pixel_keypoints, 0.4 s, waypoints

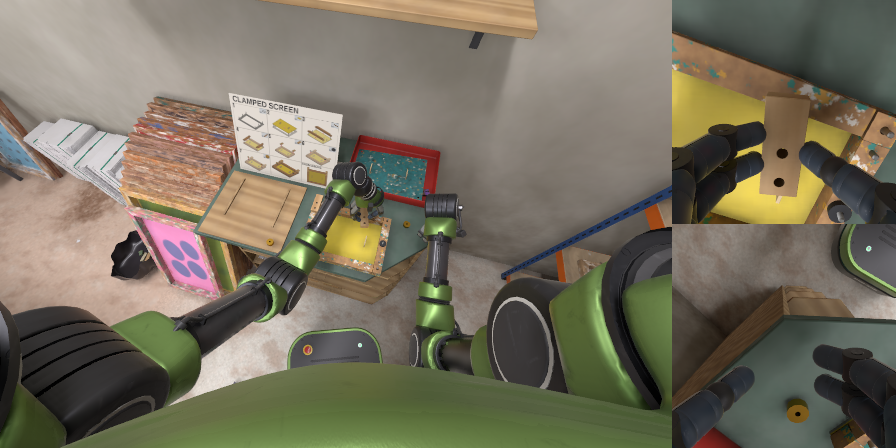R 325 26 870, -1 47 88, -80 52 -29, 40, tips 0 -29 145, 12 28 146, -12 28 147. L 103 -28 901, -3 47 88, 100 3 2, 22, tips 0 19 144, 12 -20 146, -12 -20 146. Base. Head -5 62. Camera 859, 0 -47 -88

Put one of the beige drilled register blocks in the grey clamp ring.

R608482505596502504591518498t500501500i500500500m500500500 L560458513556487510548485513t500480492i500516494m500516494 B500500500
